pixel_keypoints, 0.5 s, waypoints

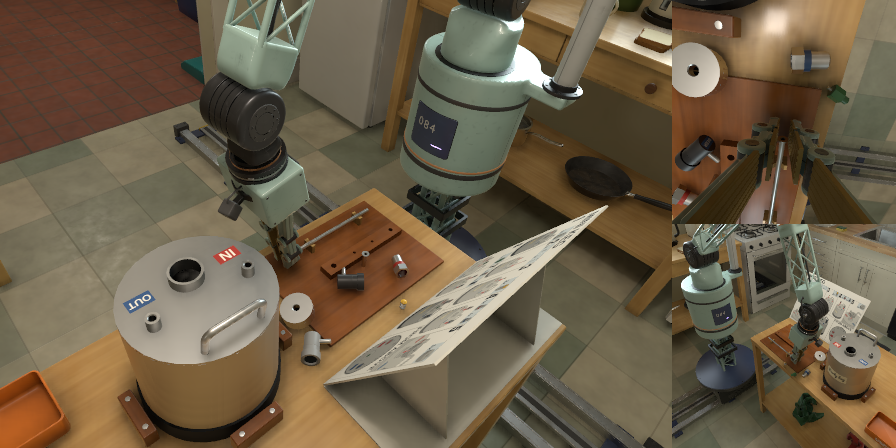R -94 53 921, 9 60 79, -68 -55 49, 14. Camera 720, 9 -72 -69

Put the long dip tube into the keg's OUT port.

R437472488453537493445528486
